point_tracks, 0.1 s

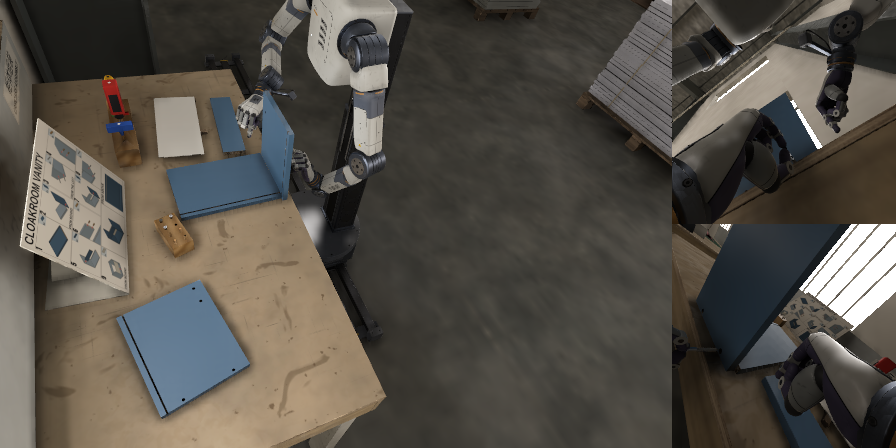R -312 -323 1475, -32 87 38, -25 30 -92, 0, tips 21 44 80, 18 48 125, 6 44 75, -10 41 66, -23 39 60. L -199 -232 1494, -88 0 -47, -34 68 64, 0, tips 18 -37 105, 18 -56 109, 7 -45 63, -10 -43 56, -22 -42 51. Base. Camera 1888, 16 -63 -76
0: (256.6, 100.3, 1.430)
1: (249.4, 132.8, 1.484)
2: (246.9, 133.3, 1.466)
3: (0.021, 0.044, 0.080)
4: (0.018, 0.048, 0.125)
5: (0.006, 0.044, 0.075)
6: (-0.010, 0.041, 0.066)
7: (-0.023, 0.039, 0.060)
10: (310.4, 161.5, 1.550)
11: (279.7, 161.3, 1.500)
12: (281.1, 156.9, 1.487)
13: (0.018, -0.037, 0.105)
14: (0.018, -0.056, 0.109)
15: (0.007, -0.045, 0.063)
16: (-0.010, -0.043, 0.056)
17: (-0.022, -0.042, 0.051)
base: (0.000, 0.000, 0.000)

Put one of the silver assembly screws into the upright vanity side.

0: (256.6, 100.3, 1.430)
1: (249.4, 132.7, 1.485)
2: (246.9, 133.3, 1.466)
3: (0.022, 0.045, 0.081)
5: (0.006, 0.043, 0.075)
6: (-0.010, 0.040, 0.067)
10: (310.2, 160.9, 1.550)
11: (279.4, 160.7, 1.500)
12: (280.8, 156.3, 1.488)
13: (0.019, -0.042, 0.103)
14: (0.019, -0.051, 0.105)
16: (-0.010, -0.044, 0.056)
17: (-0.022, -0.042, 0.052)
